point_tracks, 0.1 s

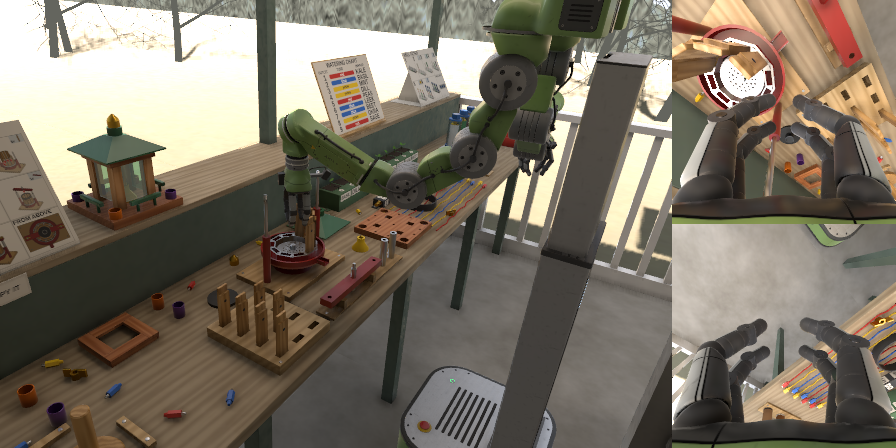R 743 -201 1797, -5 90 44, -98 4 -18, 35, tips 18 -26 147, 18 26 147, -18 26 147, -18 -26 147. L -107 -15 1293, -4 89 46, 27 45 -85, 18, tips 18 17 147, 18 -17 147, -18 -17 146, -18 17 146. Base. Camera 785, 5 -90 -44
0: (539.8, 138.6, 1.744)
1: (538.9, 169.5, 1.802)
2: (525.6, 169.8, 1.792)
3: (0.018, -0.026, 0.147)
4: (0.018, 0.026, 0.147)
5: (-0.018, 0.026, 0.147)
6: (-0.018, -0.026, 0.147)
10: (295.9, 176.3, 1.238)
11: (297.0, 220.7, 1.277)
12: (294.2, 214.5, 1.309)
13: (0.018, 0.017, 0.147)
14: (0.018, -0.017, 0.147)
15: (-0.018, -0.017, 0.146)
16: (-0.018, 0.017, 0.146)
base: (0.000, 0.000, 0.000)

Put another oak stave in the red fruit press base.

0: (539.7, 138.6, 1.744)
1: (538.9, 169.5, 1.803)
2: (525.5, 169.8, 1.792)
10: (296.5, 186.0, 1.190)
11: (299.0, 231.9, 1.229)
12: (293.4, 225.6, 1.259)
15: (-0.018, -0.016, 0.146)
16: (-0.018, 0.016, 0.146)
